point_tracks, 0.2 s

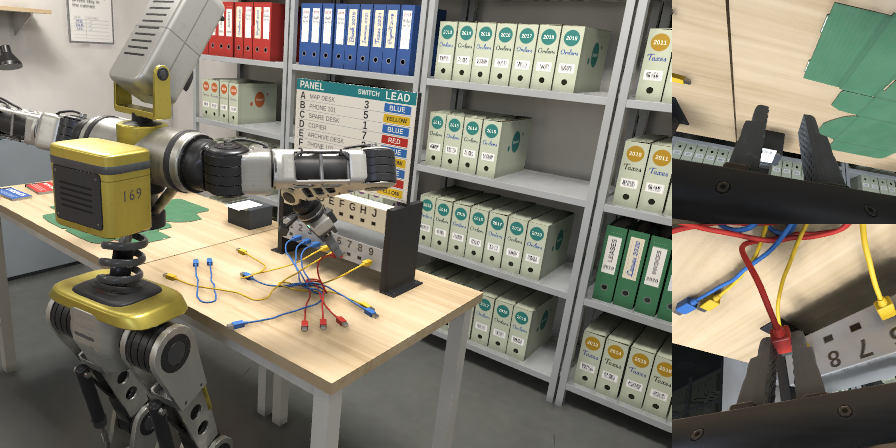R 1 70 1520, 48 75 46, -38 -30 87, 15. L -575 -99 1737, 27 73 63, -76 -24 60, 29. Base. Camera 647, 7 -95 -30
0: (312.8, 215.4, 1.464)
1: (337.9, 252.1, 1.504)
2: (332.9, 247.6, 1.535)
10: (123.6, 158.0, 1.661)
11: (138.9, 188.4, 1.751)
12: (148.0, 191.8, 1.722)
base: (0.000, 0.000, 0.000)

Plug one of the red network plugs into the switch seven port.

0: (313.9, 218.7, 1.480)
1: (334.0, 251.2, 1.547)
2: (329.1, 248.9, 1.561)
10: (123.5, 158.0, 1.661)
11: (138.8, 188.4, 1.751)
12: (147.9, 191.8, 1.722)
